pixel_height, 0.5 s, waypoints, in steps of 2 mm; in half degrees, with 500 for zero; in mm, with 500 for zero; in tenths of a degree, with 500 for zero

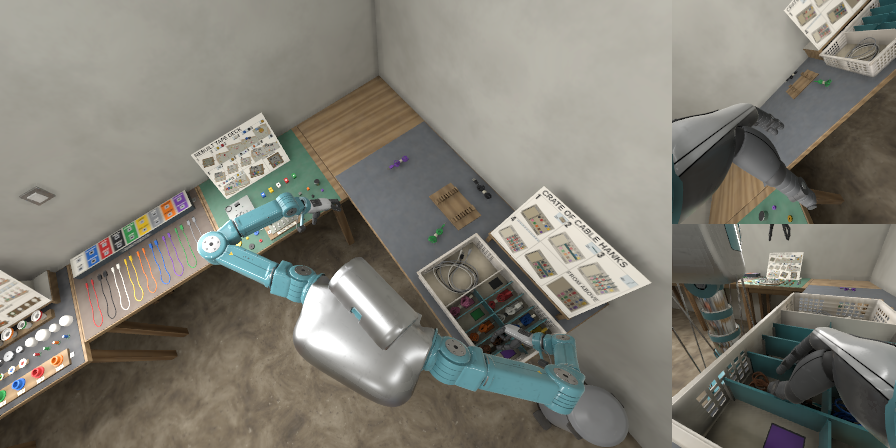R 390 1391 32, -56 76 -34, -52 0 85, 7, tips 15 31 125, 16 61 126, 7 45 63. L -241 1142 516, 0 100 0, -88 0 -48, 96, tips 15 12 123, 21 -106 124, 4 -106 125. Base. Camera 1450, -16 91 38, 98 17 0

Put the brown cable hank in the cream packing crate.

R502336061501499498513t500493499i499508499m500498509 B500500500
